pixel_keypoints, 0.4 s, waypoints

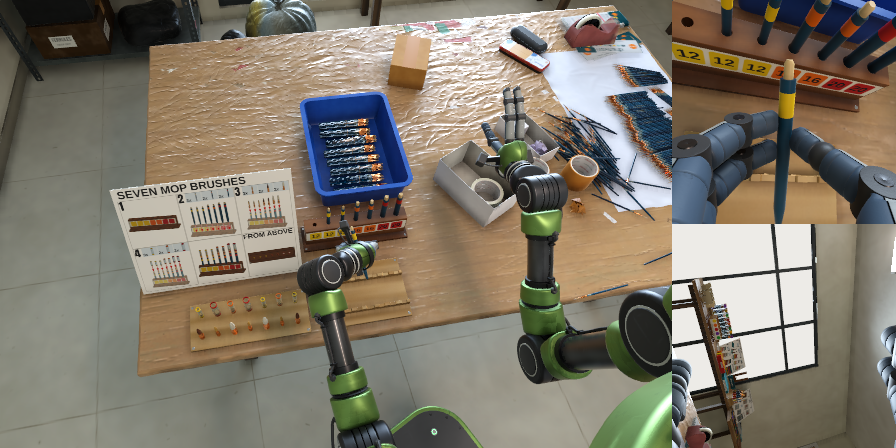R 369 -254 1050, -16 -95 27, 8 -28 -96, 126, tips 0 -75 146, 12 74 147, -12 74 147. L 53 57 1154, 7 -14 99, 96 -25 -11, 5, tips 0 12 145, 12 -11 147, -12 -10 147. Base. Camera 1912, 3 -52 -85

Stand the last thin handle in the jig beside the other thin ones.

R674404500648355500674306500t500500500i500500500m500500500 L496548503489504487482506483t500490496i500508497m500509496 B500500500
